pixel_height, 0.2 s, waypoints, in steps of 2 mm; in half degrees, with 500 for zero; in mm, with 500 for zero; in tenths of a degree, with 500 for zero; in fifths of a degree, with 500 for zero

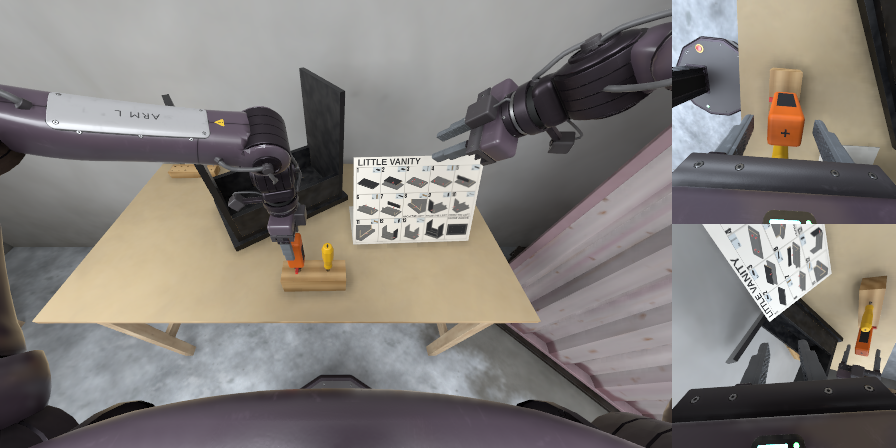R 207 237 395, -42 72 55, -29 47 -83, 36. L -110 454 323, 1 100 -2, -1 2 100, 75. Base. Head 0 50. Camera 1431, 0 77 64, 100 0 0

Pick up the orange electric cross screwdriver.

R441145597499500499500 L293247473502499501500 B500500500 E499501
